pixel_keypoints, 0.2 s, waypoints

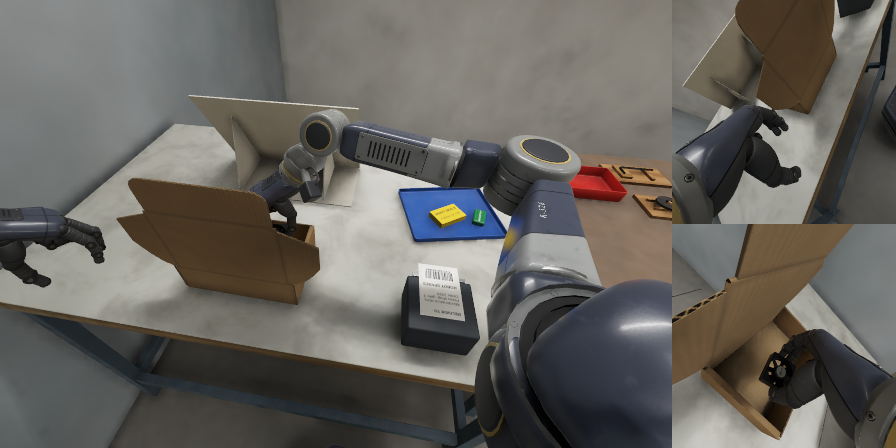R -127 17 596, 0 71 71, -100 5 -4, 45, tips 15 15 124, 24 76 125, 7 75 125, -10 42 56, -22 42 51. L -445 71 491, 0 71 71, -73 49 -48, 61, tips 15 -9 124, 24 -84 125, 6 -84 125, -10 -40 66, -21 -39 59. Base. Head -26 45. Camera 1332, 0 -71 -71

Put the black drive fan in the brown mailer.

R421440502445509502420510503t501514498i500493499m500492498r500500500l501500500 L180484499t500500500i500500499m500500500r500500500l500500499 B500500500
